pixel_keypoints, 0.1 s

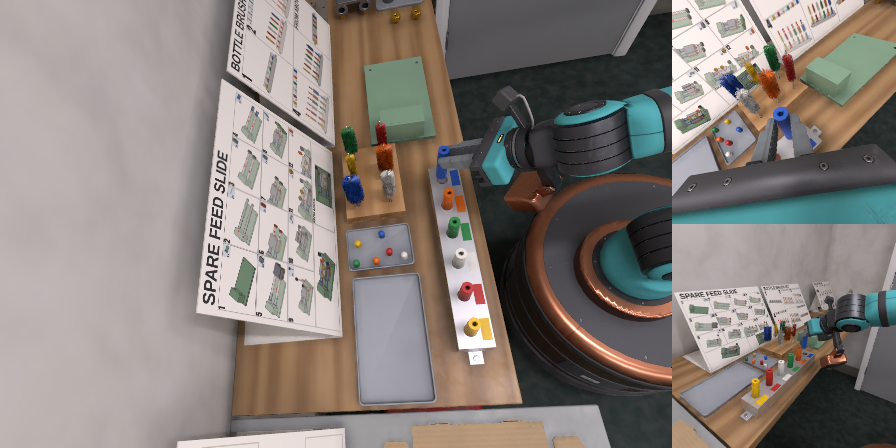R 204 -121 696, -61 -3 79, 50 -79 35, 19. Camera 731, -18 -43 -89

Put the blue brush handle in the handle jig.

R678392524613408526616396515
